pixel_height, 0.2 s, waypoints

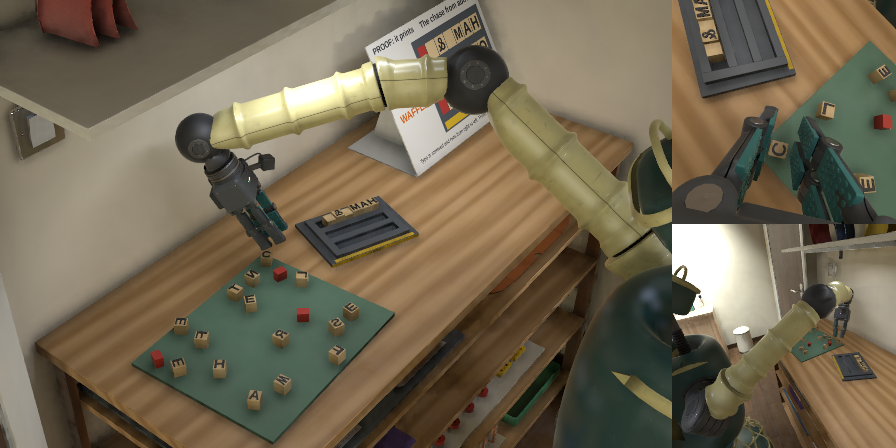R -118 1068 1406, 50 87 -3, -5 0 -100, 26. Base. Camera 1150, 0 60 80, 100 0 0

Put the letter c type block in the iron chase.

R269235074500501500504 B500500500
